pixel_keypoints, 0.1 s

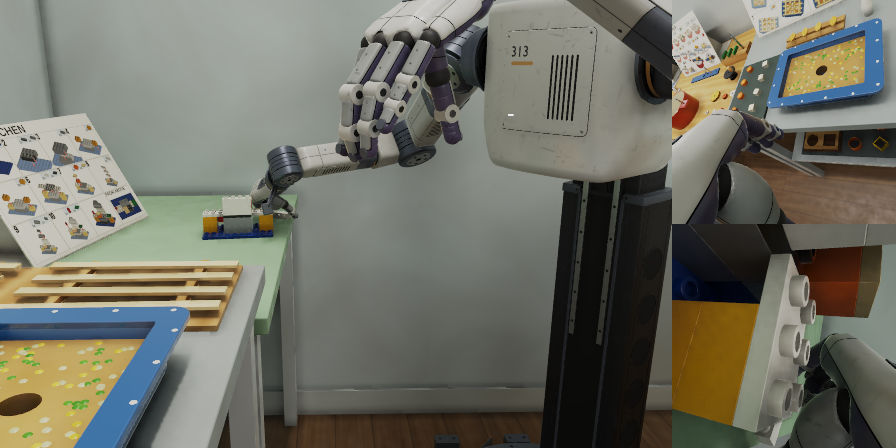R -152 -29 1534, 31 51 80, -90 -10 42, 57, tips 15 -3 124, 15 93 127, 6 43 74, -10 40 66, -21 39 59. L 59 -76 521, 1 96 27, 82 -16 55, 96, tips 15 12 123, 21 -106 124, 4 -106 125, -13 -107 122, -28 -104 102. Base. Camera 1150, -1 -96 -26

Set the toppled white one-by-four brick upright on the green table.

R421444500454485499426480501t500500500i500504498m500500500r500500500l500500500 L569150500
